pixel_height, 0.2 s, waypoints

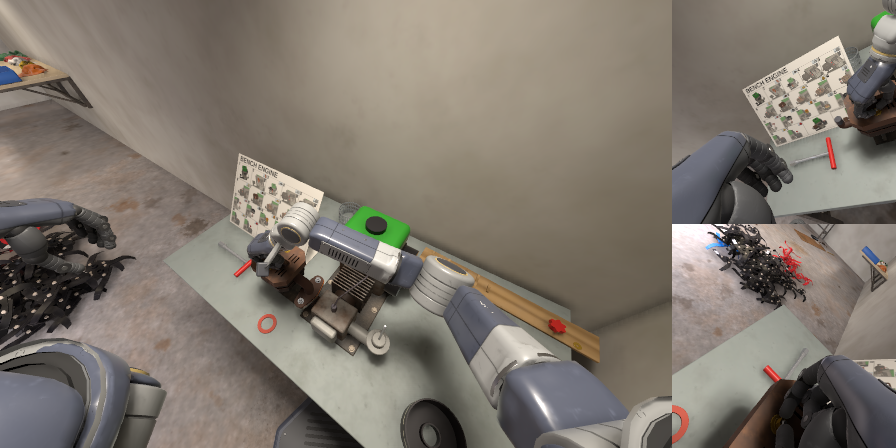R -185 536 336, -1 100 0, -92 -1 38, 0, tips 15 36 106, 19 56 109, 6 44 63, -10 41 57, -22 41 52. L -411 310 218, 1 100 0, -25 0 -97, 35, tips 15 -22 124, 21 -72 126, 4 -72 125, -13 -73 121, -28 -74 110. Base. Head 5 47. Camera 722, 0 73 68, 100 0 0

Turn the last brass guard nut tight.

R268265186500503499500t501499500i500501500m500499501r501500500l501499501 L090253412500500500500t500500501i500500500m500500500r500500500l499501500
